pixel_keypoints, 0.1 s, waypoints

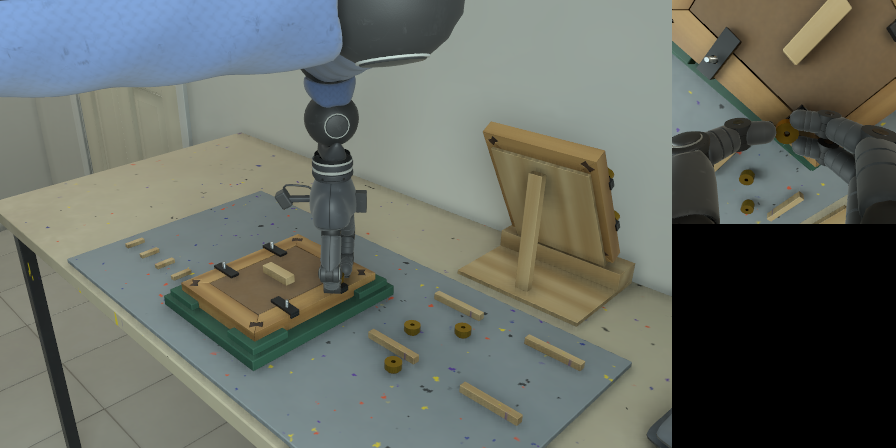R -1 89 1069, 2 90 44, 9 -44 89, 15, tips 0 -20 158, 15 15 159, -15 20 160. Base. Camera 614, -1 -90 -44

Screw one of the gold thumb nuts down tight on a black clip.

R498472496498586494500566499t500496500i500504500m500503500 B500500500
